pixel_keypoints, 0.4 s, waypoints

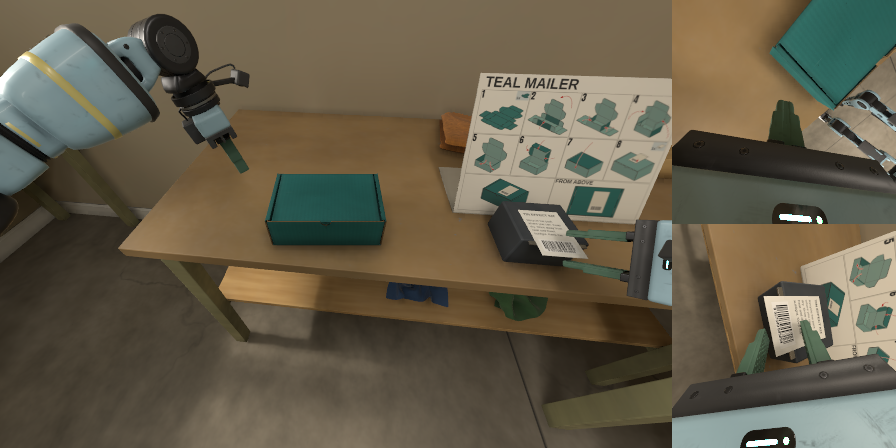R 418 44 432, -36 -7 93, 6 -100 -6, 43. L -194 -120 507, 26 64 72, 49 56 -67, 0. Base. Head 0 48. Camera 438, 0 -67 -74

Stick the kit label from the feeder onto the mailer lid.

R847555508732560506736507506 B500500500
